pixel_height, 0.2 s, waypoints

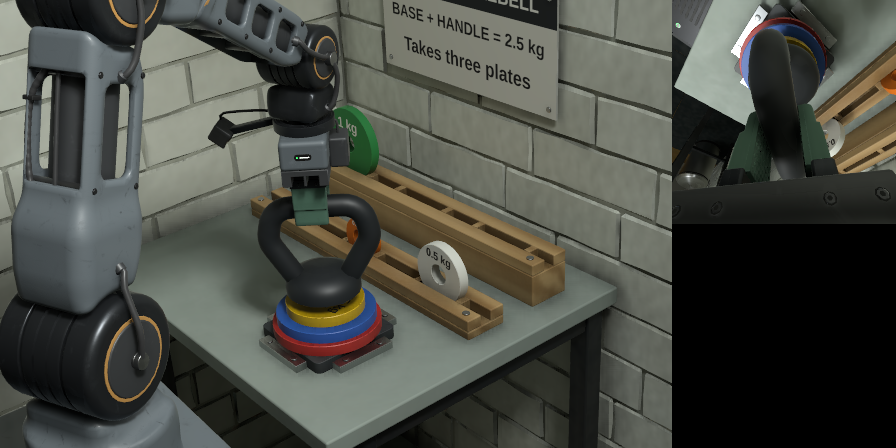R -73 580 1173, 0 100 1, 5 -1 100, 27. Base. Camera 759, -4 46 89, 100 8 0

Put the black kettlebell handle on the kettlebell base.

R313209177499548501474 B500500500
